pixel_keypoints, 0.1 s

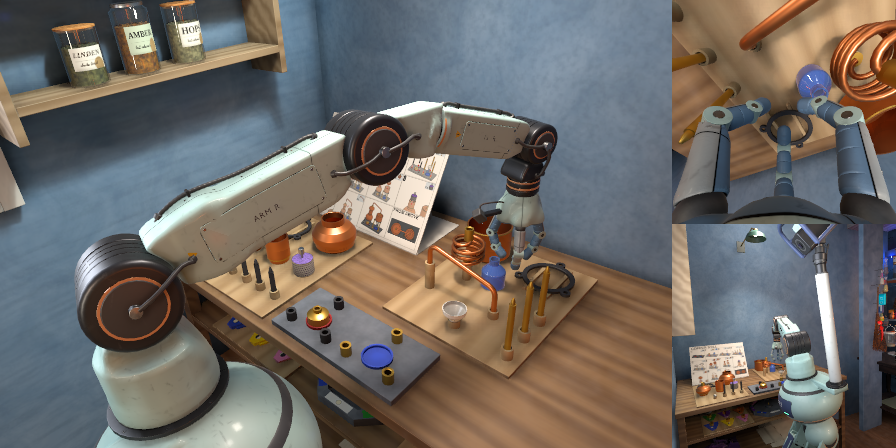R 367 66 1007, 8 87 49, 24 -49 84, 35, tips 0 -26 147, 22 13 146, -22 13 146. Base. Camera 1472, -8 -87 -49

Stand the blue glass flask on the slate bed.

R678469509674558506672534511t500500500i500500501m500500500 B500500500
